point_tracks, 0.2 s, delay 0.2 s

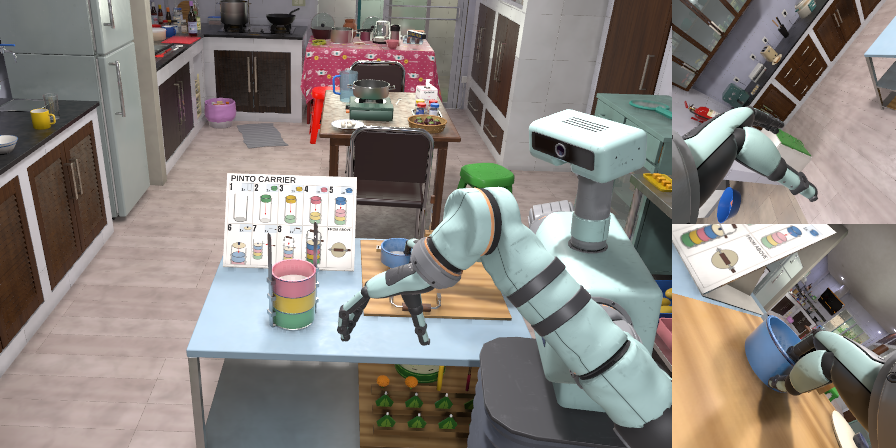R 232 118 1963, -16 70 69, -37 -69 62, 2, tips 12 29 105, 20 43 106, 6 43 106. L 64 141 793, -3 90 43, 99 9 -12, 81, tips 13 10 103, 18 -89 104, 3 -90 105. Base. Camera 988, 3 -90 -43
0: (417.4, 234.0, 1.881)
1: (409.4, 262.6, 1.957)
2: (406.2, 257.5, 1.970)
3: (0.012, 0.029, 0.105)
4: (0.020, 0.043, 0.106)
5: (0.006, 0.043, 0.106)
10: (391.0, 250.7, 0.740)
11: (423.7, 337.4, 0.786)
12: (345.7, 328.3, 0.799)
13: (0.013, 0.010, 0.103)
14: (0.018, -0.089, 0.104)
15: (0.003, -0.090, 0.105)
base: (0.000, 0.000, 0.000)

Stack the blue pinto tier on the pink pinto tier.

0: (417.9, 230.6, 1.876)
1: (409.5, 259.1, 1.953)
2: (406.7, 254.5, 1.966)
3: (0.018, 0.064, 0.084)
4: (0.014, 0.024, 0.096)
5: (0.003, 0.026, 0.094)
10: (390.8, 250.5, 0.741)
11: (423.4, 337.1, 0.787)
12: (345.5, 328.0, 0.799)
